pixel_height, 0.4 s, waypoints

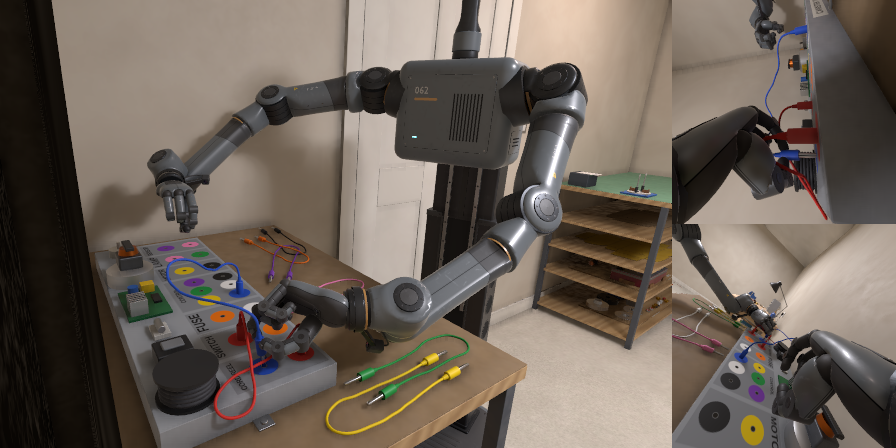R -313 274 844, 24 86 -45, 38 -50 -78, 9, tips 17 28 108, 26 64 109, 6 44 75, -13 40 67. L -103 322 503, -74 37 -56, 67 42 -61, 1, tips 16 -33 108, 25 -55 109, 6 -45 63, -14 -44 56. Base. Camera 408, 1 28 96, 100 -4 0

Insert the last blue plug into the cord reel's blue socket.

R187230134t500500499i500500500m500500500r500500500 L256340084501500501499t503491496i499508495m500500500r500500499 B500500500
